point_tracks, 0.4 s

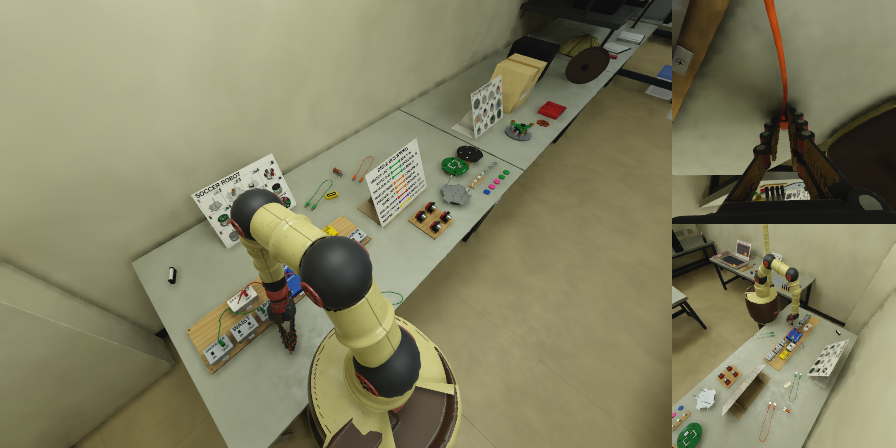R -175 450 985, 14 94 32, 99 -10 -13, 12. Base. Camera 1083, 0 -61 -80
0: (282.5, 315.8, 0.947)
1: (284.8, 342.1, 0.987)
2: (292.9, 341.8, 0.983)
base: (0.000, 0.000, 0.000)

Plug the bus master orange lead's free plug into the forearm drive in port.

0: (282.0, 314.9, 0.939)
1: (285.8, 341.3, 0.979)
2: (291.0, 341.1, 0.976)
